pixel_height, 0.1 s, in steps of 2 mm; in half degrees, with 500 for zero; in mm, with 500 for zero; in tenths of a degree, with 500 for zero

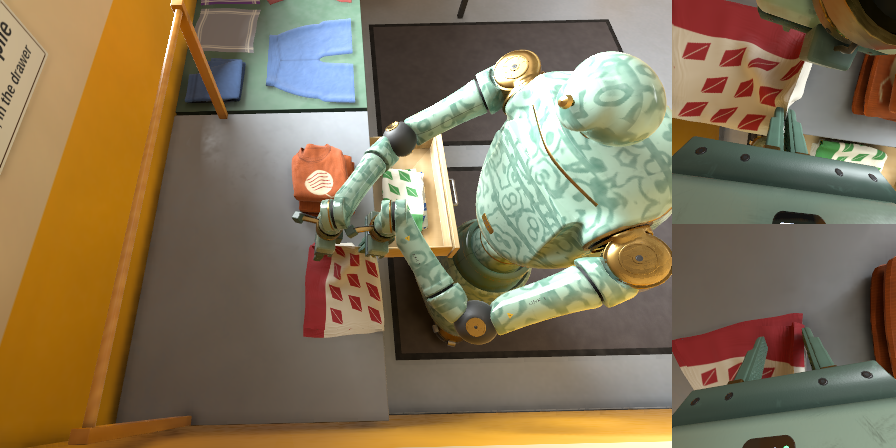R -61 1042 394, -25 97 -6, 4 7 100, 49. L 67 1002 381, -30 95 -1, 3 2 100, 4. Base. Camera 1896, -1 91 41, 100 1 0

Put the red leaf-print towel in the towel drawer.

R317245426500500500512 L362247446500500500496 B500500500
